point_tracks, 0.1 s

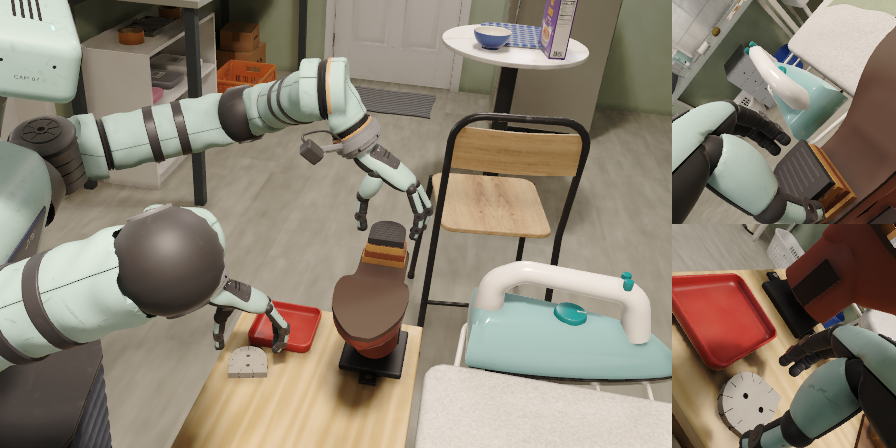R -122 164 958, -5 86 50, 100 0 9, 65, tips 13 0 105, 18 78 106, 3 78 105. L 71 4 921, -5 86 50, -98 -14 14, 56, tips 12 -5 104, 18 -74 105, 3 -73 105. Base. Camera 673, 5 -86 -50
0: (246.1, 269.6, 0.898)
1: (216.5, 341.7, 0.954)
2: (278.2, 340.8, 0.962)
3: (0.013, 0.000, 0.105)
4: (0.018, 0.078, 0.106)
5: (0.003, 0.078, 0.105)
10: (396.4, 143.5, 0.861)
11: (359.8, 222.1, 0.927)
12: (416.3, 230.1, 0.916)
13: (0.012, -0.005, 0.104)
14: (0.018, -0.074, 0.105)
15: (0.003, -0.073, 0.105)
base: (0.000, 0.000, 0.000)

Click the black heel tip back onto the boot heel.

4: (0.018, 0.079, 0.106)
10: (389.7, 137.1, 0.860)
11: (353.5, 216.2, 0.926)
12: (410.0, 224.2, 0.915)
15: (0.003, -0.074, 0.105)
